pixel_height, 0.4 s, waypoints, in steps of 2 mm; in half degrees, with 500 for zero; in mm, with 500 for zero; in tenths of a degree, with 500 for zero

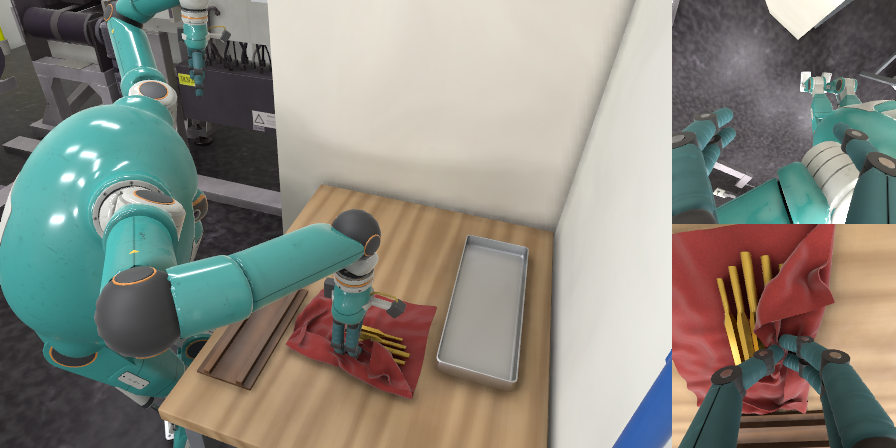R 32 670 553, 0 100 0, -36 0 -93, 0, tips 0 -8 146, 12 3 147, -12 5 147. L -345 482 1231, -9 99 -3, 25 -1 -97, 106, tips 0 62 145, 12 -61 146, -12 -61 146. Base. Camera 1583, 1 60 80, 100 -1 0

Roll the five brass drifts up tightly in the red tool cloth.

R350344456501500500501t500526485i500481490m500480489 L197082551500501500501t500501500i500501500m500499501 B500500500
